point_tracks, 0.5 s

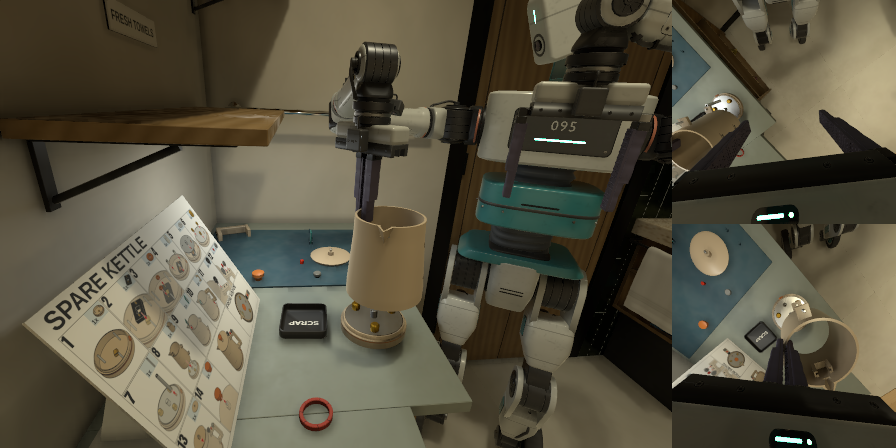R 53 -17 616, -5 94 35, 70 28 -66, 4. L 352 -45 520, -5 94 35, 91 18 -36, 128. Base. Camera 1261, 5 -94 -35
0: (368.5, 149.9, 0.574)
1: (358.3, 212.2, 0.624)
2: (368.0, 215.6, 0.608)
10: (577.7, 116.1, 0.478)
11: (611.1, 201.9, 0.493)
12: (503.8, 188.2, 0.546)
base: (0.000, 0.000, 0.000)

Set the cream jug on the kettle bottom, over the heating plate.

0: (360.7, 146.4, 0.615)
1: (352.0, 205.7, 0.661)
2: (360.4, 207.7, 0.651)
10: (577.7, 116.1, 0.478)
11: (611.0, 201.9, 0.493)
12: (503.8, 188.2, 0.547)
